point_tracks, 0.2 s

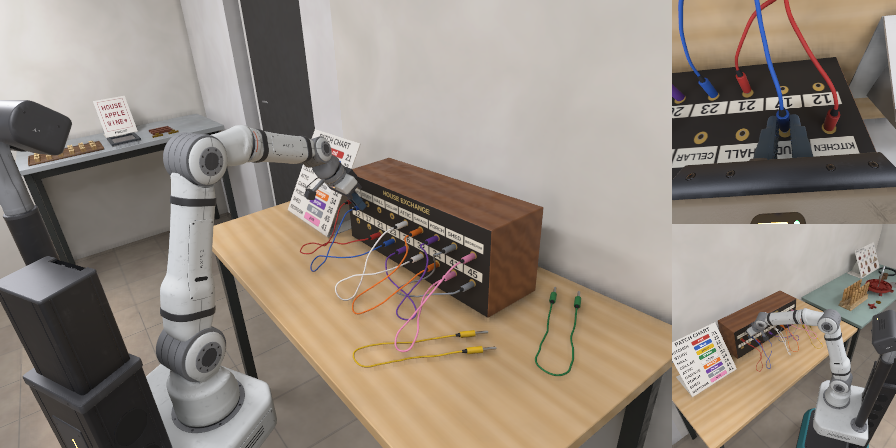R 68 -57 1320, 55 58 60, -52 -32 79, 13. Base. Camera 682, -11 -90 -43
0: (335.8, 176.7, 1.248)
1: (361.6, 204.9, 1.307)
2: (355.2, 201.7, 1.333)
base: (0.000, 0.000, 0.000)

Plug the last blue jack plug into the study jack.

0: (339.4, 175.2, 1.254)
1: (364.2, 202.1, 1.318)
2: (360.3, 200.2, 1.334)
